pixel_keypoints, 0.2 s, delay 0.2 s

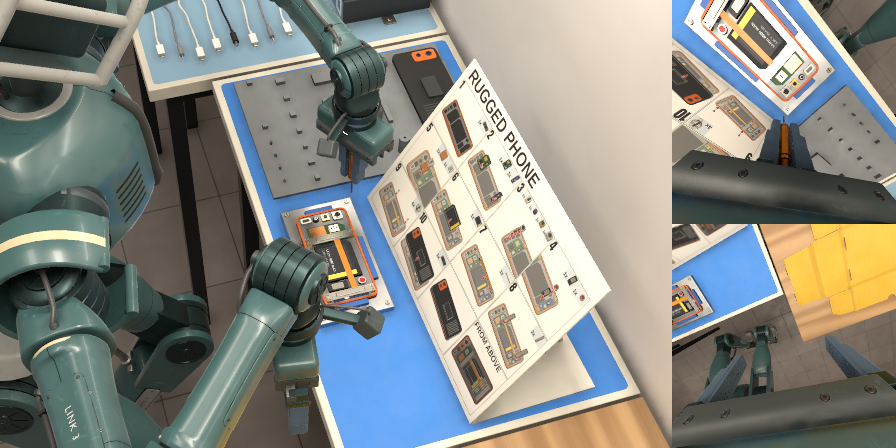R -51 177 1257, -3 61 79, 14 79 -60, 110. L 25 -80 1663, -2 61 79, -74 -54 40, 12. Base. Camera 1360, 2 -61 -79

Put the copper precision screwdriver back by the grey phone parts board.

R454644500 L520254539512334535523339540
